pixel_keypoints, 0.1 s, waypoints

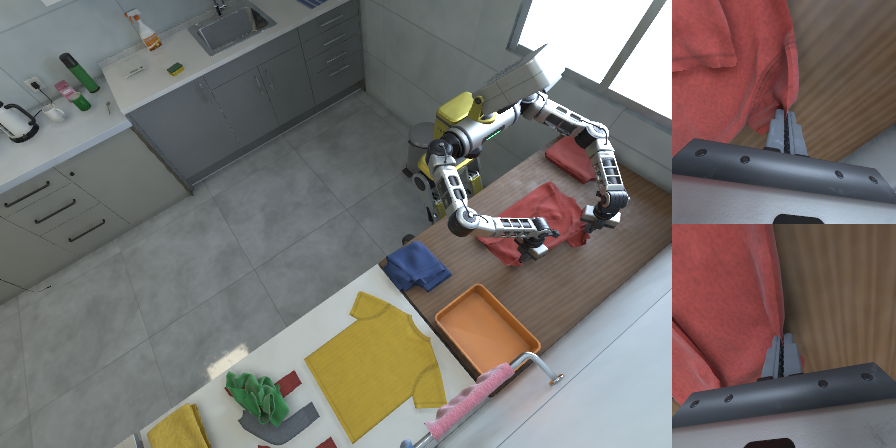R 769 136 1327, 21 58 78, 41 68 -61, 3. L 1028 23 1322, 21 52 83, 86 30 -40, 3. Base. Camera 1345, -14 -50 -86

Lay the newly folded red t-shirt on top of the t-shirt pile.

R688516507683541496685544501 L754463505747493497737488505 B500500500
